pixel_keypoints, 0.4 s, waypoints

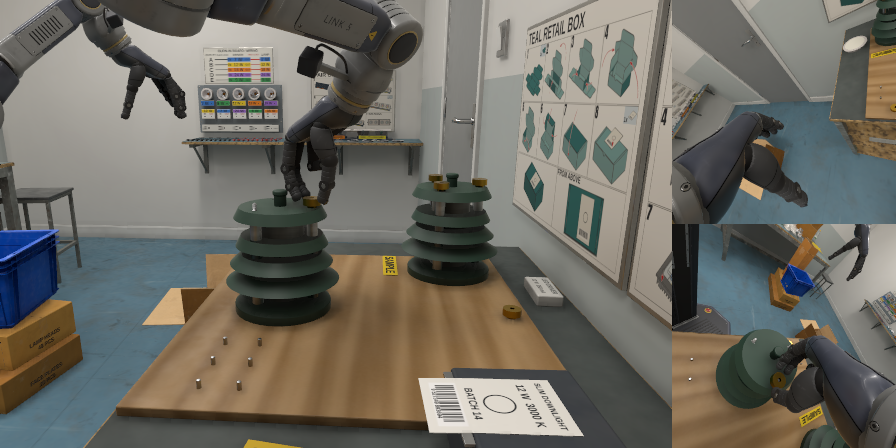R -35 -45 713, 0 97 24, -74 -17 65, 27, tips 14 26 125, 24 68 126, 6 68 126, -10 41 65, -21 39 59. L -382 -233 1057, 0 97 24, -79 15 -60, 96, tips 15 12 123, 21 -106 124, 4 -106 125, -13 -107 122, -28 -104 102. Base. Camera 321, 0 -97 -25

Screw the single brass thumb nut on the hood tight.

R473322499484454501463448497t500500500i500500500m500500500r500500500l500500501 L313243499290334499345332499 B500500500
